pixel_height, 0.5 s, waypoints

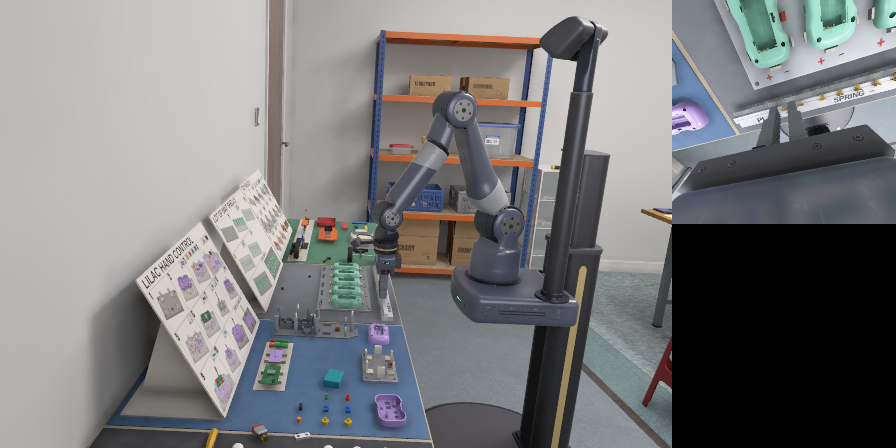R 155 543 1412, 1 100 0, 1 0 100, 14. Base. Camera 582, 1 24 97, 100 -4 0

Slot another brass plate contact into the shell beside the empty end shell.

R382295031 B500500500
